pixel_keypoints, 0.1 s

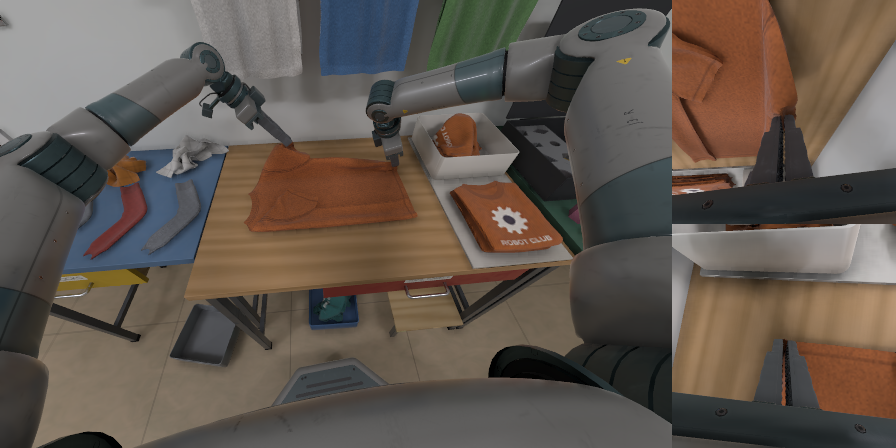R 193 -207 776, 33 28 90, 12 94 -33, 5. L -150 -252 710, 54 35 77, -33 -75 57, 4. Base. Camera 536, 0 -61 -79

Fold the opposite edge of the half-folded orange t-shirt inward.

R557378485558401493559414492 L417335482450375479449386471
